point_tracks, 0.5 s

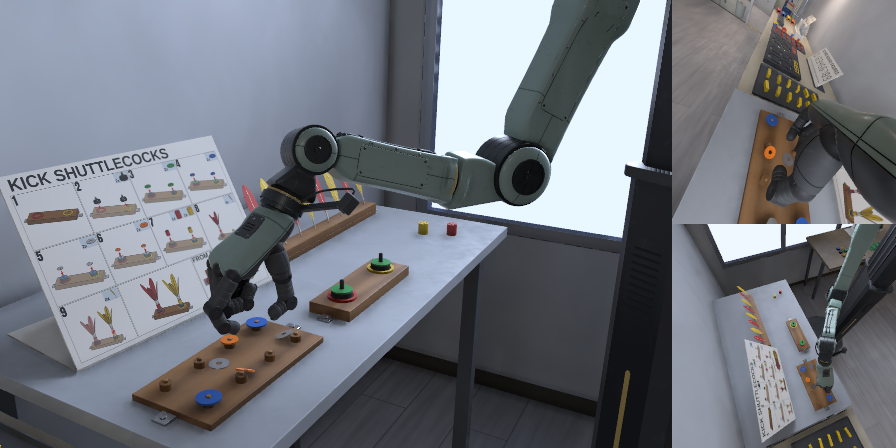R -115 144 933, 2 95 30, -76 21 -61, 30, tips 22 22 129, 22 90 131, 8 53 89, -13 48 80. Base. Camera 1344, 1 -95 -31
0: (248.0, 244.7, 0.898)
1: (267.8, 320.2, 0.949)
2: (237.7, 331.0, 0.918)
3: (0.022, 0.022, 0.129)
4: (0.022, 0.090, 0.131)
5: (0.008, 0.053, 0.089)
6: (-0.013, 0.048, 0.080)
base: (0.000, 0.000, 0.000)

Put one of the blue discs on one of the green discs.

0: (201.7, 275.8, 0.818)
1: (223.8, 356.2, 0.871)
2: (189.3, 368.9, 0.839)
4: (0.022, 0.090, 0.130)
